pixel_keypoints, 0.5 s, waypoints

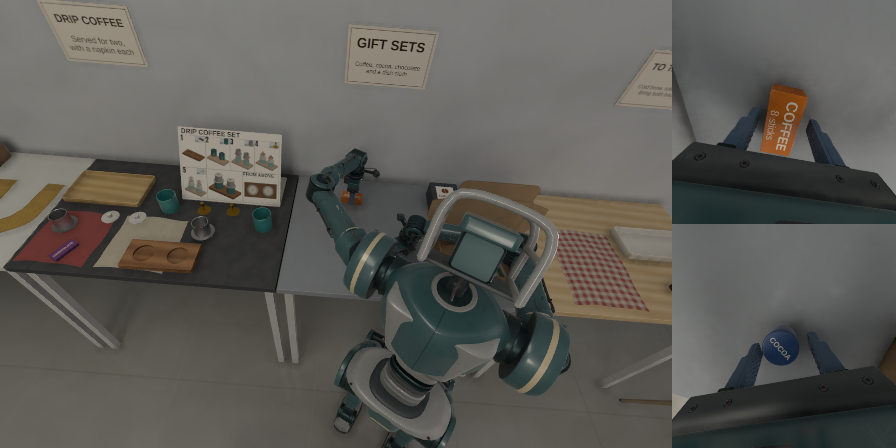R 229 114 1281, -15 51 85, 89 -31 34, 64. L 75 -122 1482, -5 66 75, -21 73 -65, 66. Base. Camera 1058, 5 -66 -75

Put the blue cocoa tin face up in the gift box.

R568523505551549507566540504 L519428504514467507518451501 B500500500
